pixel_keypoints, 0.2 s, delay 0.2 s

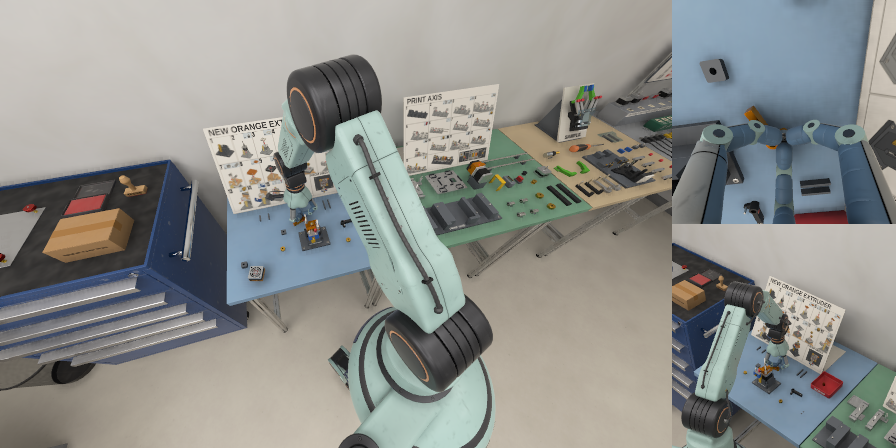R -129 -32 838, 0 57 82, 38 -76 53, 7, tips 0 -11 133, 10 6 133, -10 6 133. Base. Camera 678, 0 -58 -82

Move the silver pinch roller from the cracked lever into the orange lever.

R460453500462492496467480503t500497500i502501500m498501500 B500500500
